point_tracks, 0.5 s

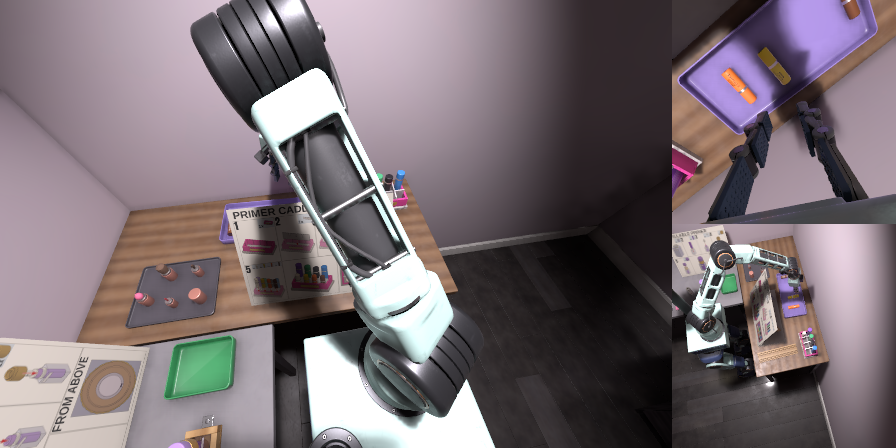R -165 -149 786, -14 44 89, -96 -28 -1, 35. Base. Head -10 54. Camera 735, 0 -59 -81
0: (281.0, 149.4, 0.680)
1: (291.4, 178.5, 0.786)
2: (274.6, 173.6, 0.786)
base: (0.000, 0.000, 0.000)
head: (-0.176, 0.942)

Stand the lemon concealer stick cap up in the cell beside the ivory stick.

0: (272.6, 182.0, 0.737)
1: (287.4, 206.6, 0.837)
2: (270.7, 208.2, 0.832)
head: (-0.175, 0.940)
